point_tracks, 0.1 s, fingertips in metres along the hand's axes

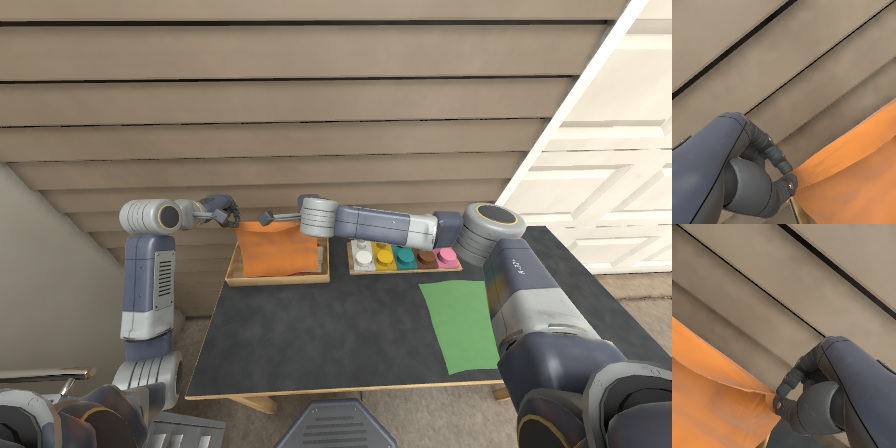R -87 -4 648, -12 51 85, -14 -86 49, 0, tips 15 48 122, 15 61 125, 7 45 63, -10 43 56, -22 42 51. L -285 -3 636, 11 51 85, -7 86 -51, 0, tips 16 -43 122, 16 -58 124, 7 -45 63, -10 -43 56, -22 -42 51. Base. Camera 671, 0 -70 -72
0: (305.1, 196.2, 0.545)
1: (305.0, 224.5, 0.643)
2: (304.5, 218.6, 0.653)
3 thumb: (0.015, 0.048, 0.122)
4 index: (0.015, 0.061, 0.125)
5 middle: (0.007, 0.045, 0.063)
6 ring: (-0.010, 0.043, 0.056)
7 little: (-0.022, 0.042, 0.051)
10: (210.0, 195.9, 0.534)
11: (233.6, 225.0, 0.631)
12: (235.7, 218.9, 0.641)
13 thumb: (0.016, -0.043, 0.122)
14 index: (0.016, -0.058, 0.124)
15 middle: (0.007, -0.045, 0.063)
16 ring: (-0.010, -0.043, 0.056)
17 little: (-0.022, -0.042, 0.051)
base: (0.000, 0.000, 0.000)

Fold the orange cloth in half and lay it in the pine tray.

0: (306.1, 198.0, 0.564)
1: (306.0, 224.7, 0.663)
2: (305.5, 218.9, 0.672)
3 thumb: (0.016, 0.058, 0.118)
4 index: (0.018, 0.048, 0.120)
6 ring: (-0.011, 0.043, 0.056)
7 little: (-0.021, 0.041, 0.051)
10: (213.9, 198.1, 0.553)
11: (236.5, 225.1, 0.651)
12: (238.3, 219.2, 0.661)
13 thumb: (0.016, -0.053, 0.118)
14 index: (0.017, -0.047, 0.120)
15 middle: (0.006, -0.044, 0.063)
